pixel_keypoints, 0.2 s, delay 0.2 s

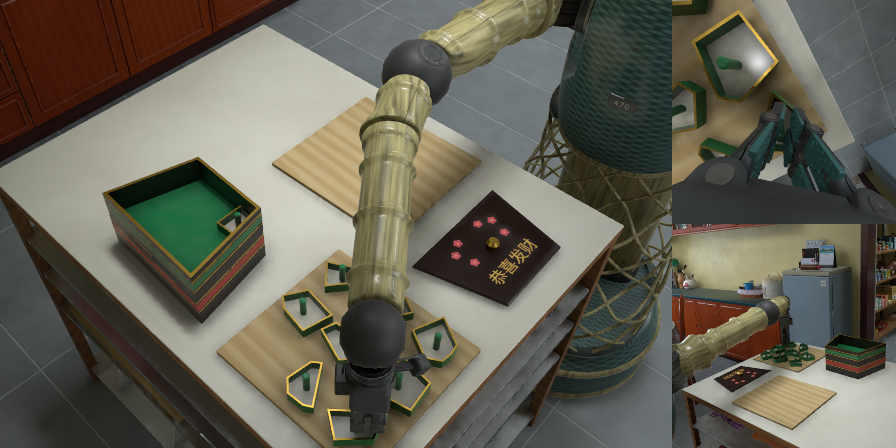R 48 293 1071, 0 67 75, -4 75 -67, 11. Base. Camera 1049, 0 -67 -74

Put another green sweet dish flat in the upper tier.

R533713483530766481530784487 B500500500
